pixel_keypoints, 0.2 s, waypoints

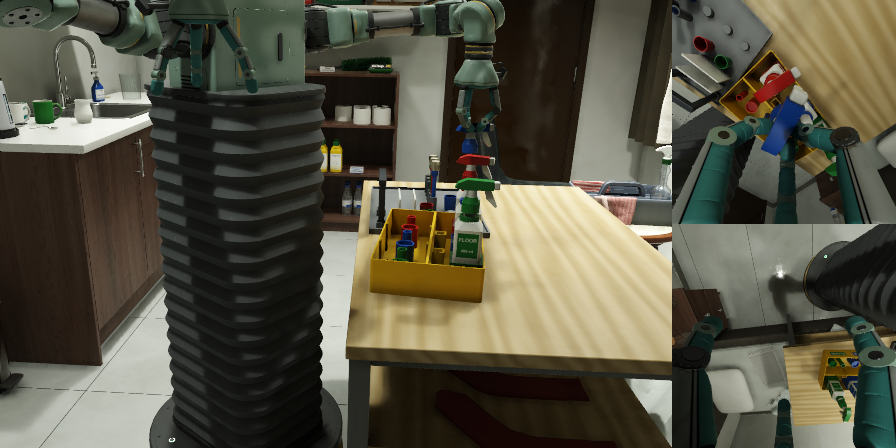R -212 -223 941, -1 95 32, 66 -23 72, 142, tips 0 -82 147, 71 41 147, -71 41 147. L 310 -221 1350, -1 95 32, 93 13 -34, 16, tips 0 15 143, 19 -11 146, -11 -1 142. Base. Camera 525, 1 -95 -31

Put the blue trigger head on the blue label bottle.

R362169500322294500406285500 L642291454642376457632375453t500492496i482513489m512499495 B500500500
